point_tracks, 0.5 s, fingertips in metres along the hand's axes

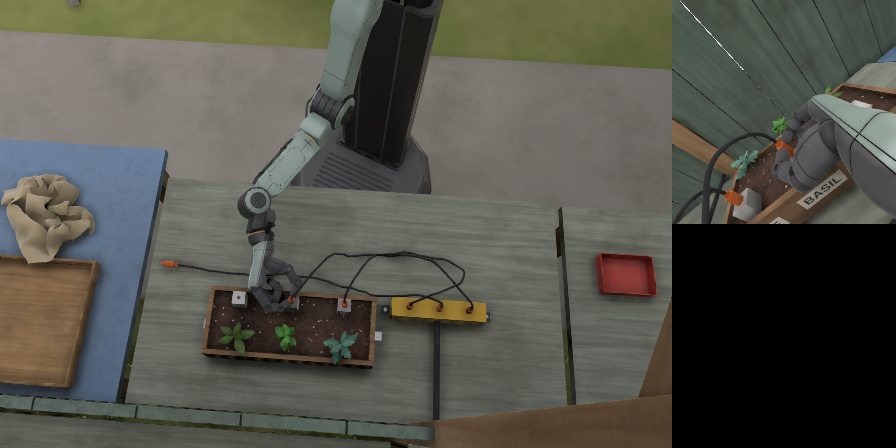R -104 188 1346, 75 66 5, -63 74 -24, 2, tips 23 40 129, 26 68 131, 8 54 76, -14 52 67. Base. Camera 1457, 0 -35 -94
0: (254.1, 268.7, 1.340)
1: (294.9, 297.6, 1.348)
2: (289.1, 304.6, 1.343)
3 thumb: (0.023, 0.040, 0.129)
4 index: (0.026, 0.068, 0.131)
5 middle: (0.008, 0.054, 0.076)
6 ring: (-0.014, 0.052, 0.067)
base: (0.000, 0.000, 0.000)

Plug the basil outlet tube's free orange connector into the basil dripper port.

0: (253.6, 267.6, 1.345)
1: (294.0, 296.7, 1.353)
2: (288.6, 303.1, 1.349)
3 thumb: (0.027, 0.067, 0.113)
4 index: (0.031, 0.042, 0.110)
6 ring: (-0.014, 0.051, 0.067)
